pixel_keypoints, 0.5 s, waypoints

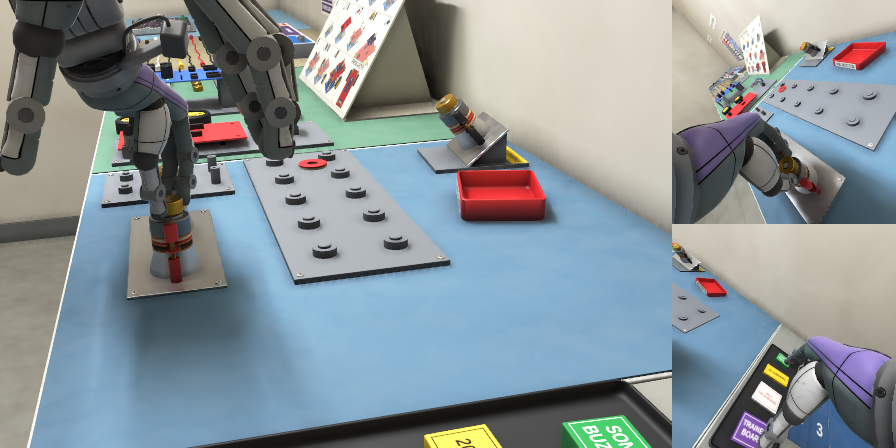R -91 -41 391, 4 94 35, 97 -11 20, 96, tips 15 -12 123, 21 106 124, 4 106 125, -13 107 122. L -159 -25 762, 4 94 34, -18 34 -92, 23, tips 16 -28 124, 24 -66 125, 6 -65 124, -10 -43 56. Base. Camera 302, -4 -94 -34

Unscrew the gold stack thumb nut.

R277075500 L316267499304465516355455484t499502500i500500500m500498500r500501501 B500500500
